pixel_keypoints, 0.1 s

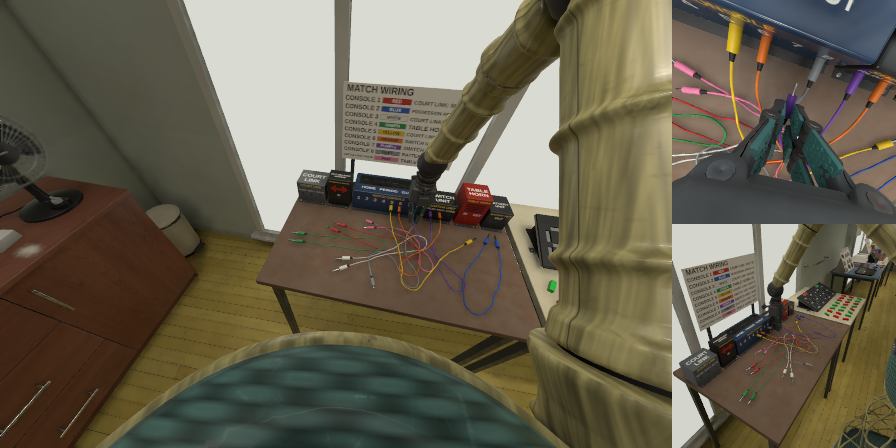R 298 -30 857, 1 68 73, 98 14 -14, 9. Base. Camera 698, 0 -67 -74

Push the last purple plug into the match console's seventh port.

R582453522571488519576490521 B500500500
